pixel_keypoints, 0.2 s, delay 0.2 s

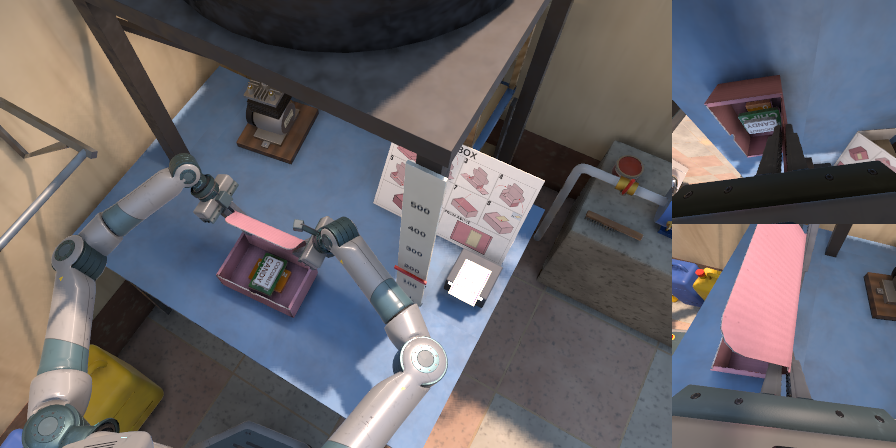R -100 73 1546, -42 18 89, 43 -82 37, 8. L -241 14 1585, 53 57 63, 44 -82 37, 8. Base. Camera 1548, -7 -44 -89

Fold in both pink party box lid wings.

R481535497460554495467534499 L381470499416494504404523495 B500500500
